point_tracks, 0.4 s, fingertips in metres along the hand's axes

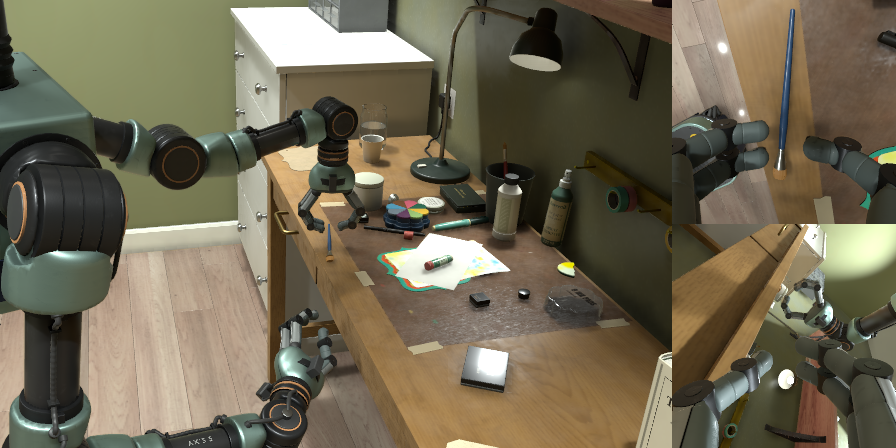R -35 173 1324, 20 -52 83, -66 -70 -28, 19, tips 0 -18 146, 12 17 147, -12 17 147. L -12 12 1602, -4 90 44, 100 2 5, 25, tips 0 23 129, 12 -19 131, -12 -19 131. Camera 741, 4 -90 -43
0: (296.7, 376.5, 1.224)
1: (321.8, 334.8, 1.329)
2: (306.3, 319.4, 1.318)
3 thumb: (0.000, -0.018, 0.146)
4 index: (0.012, 0.017, 0.147)
5 middle: (-0.012, 0.017, 0.147)
10: (331.2, 173.6, 1.549)
11: (340.3, 229.1, 1.603)
12: (318.0, 228.8, 1.601)
13 thumb: (0.000, 0.023, 0.129)
14 index: (0.012, -0.019, 0.131)
15 middle: (-0.012, -0.019, 0.131)

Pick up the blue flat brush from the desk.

0: (296.7, 376.5, 1.224)
1: (321.8, 334.8, 1.329)
2: (306.4, 319.4, 1.318)
3 thumb: (0.000, -0.018, 0.145)
4 index: (0.012, 0.017, 0.146)
5 middle: (-0.012, 0.017, 0.146)
10: (331.2, 173.6, 1.550)
11: (339.4, 229.1, 1.603)
12: (318.9, 228.8, 1.601)
13 thumb: (0.000, 0.020, 0.130)
15 middle: (-0.012, -0.018, 0.131)
